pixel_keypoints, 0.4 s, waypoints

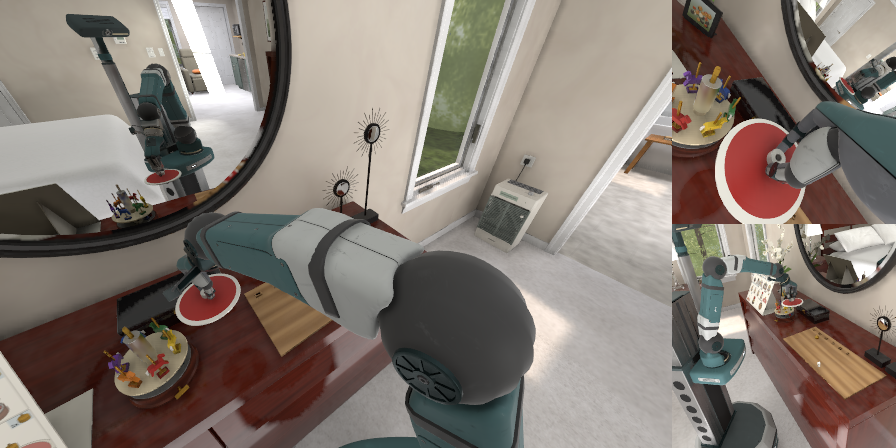R -298 151 564, 0 80 61, -81 -35 47, 9, tips 15 30 124, 15 63 125, 7 44 64. Base. Camera 675, 0 -80 -60

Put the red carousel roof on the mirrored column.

R264548327302617356296611347t502516495i502485495m500500500 B500500500
